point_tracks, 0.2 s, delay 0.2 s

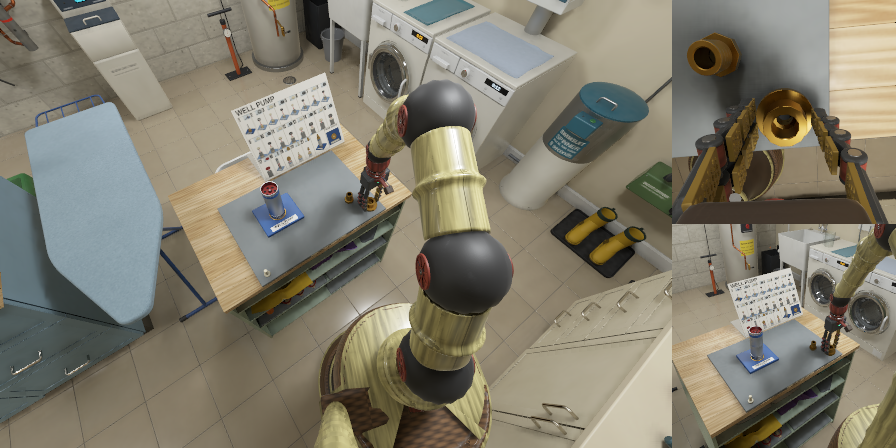R 134 -91 1068, 0 49 87, 84 -47 26, 55. Camera 1733, 0 -49 -87
0: (372.7, 181.0, 0.963)
1: (361.3, 204.3, 1.058)
2: (376.6, 195.8, 1.078)

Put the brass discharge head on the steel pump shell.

0: (372.6, 180.9, 0.963)
1: (363.8, 202.9, 1.061)
2: (374.2, 197.1, 1.074)
